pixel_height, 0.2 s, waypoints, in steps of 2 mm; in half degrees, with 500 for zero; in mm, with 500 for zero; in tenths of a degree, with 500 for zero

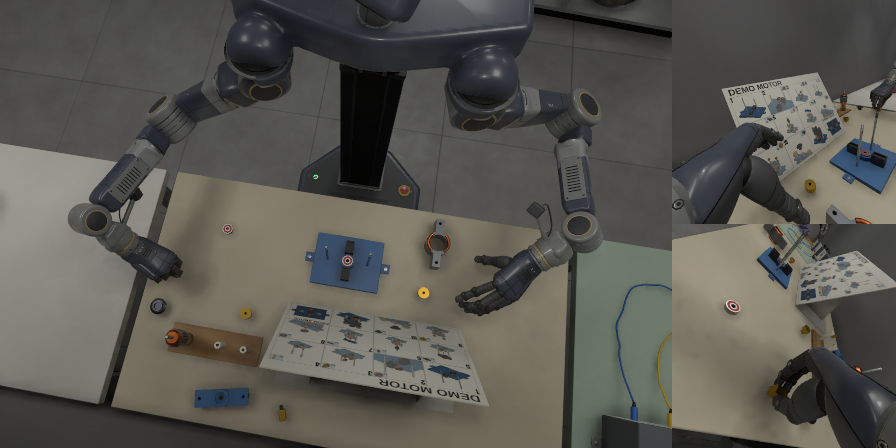R -419 1116 207, -7 99 -16, 92 1 -38, 8, tips 15 34 124, 24 58 125, 6 58 125, -9 40 58, -21 39 53. L 285 997 158, -62 78 5, 47 33 82, 96, tips 15 12 123, 21 -106 124, 4 -106 125, -13 -107 122, -28 -104 102. Base. Camera 2010, -1 96 27, 100 1 0

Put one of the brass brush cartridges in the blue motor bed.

R173259458500498500492t503523491i499488495m499489495r500501498l500501498 L470278506 B500500500
